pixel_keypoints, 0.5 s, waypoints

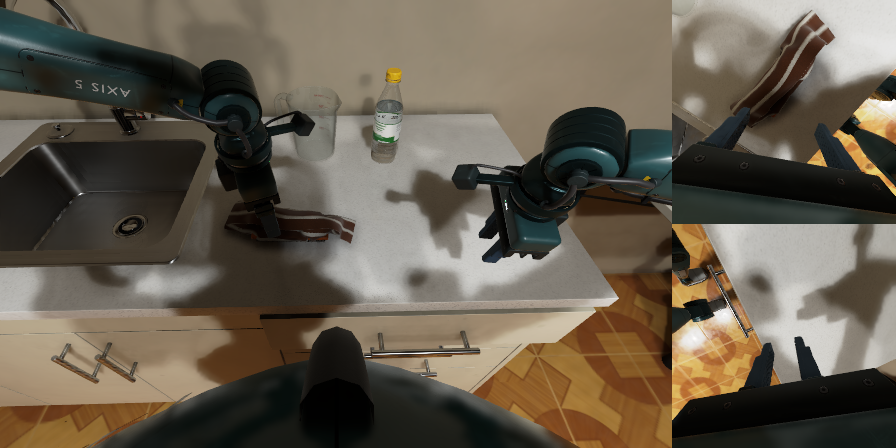R 236 31 488, 0 49 87, 9 -87 49, 30. L -116 -30 526, 0 50 86, 33 81 -47, 91. Base. Head 0 48. Camera 1402, 0 -67 -74

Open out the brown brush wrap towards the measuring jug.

R694464501 L429414461452531467435448470 B524526500 E500500
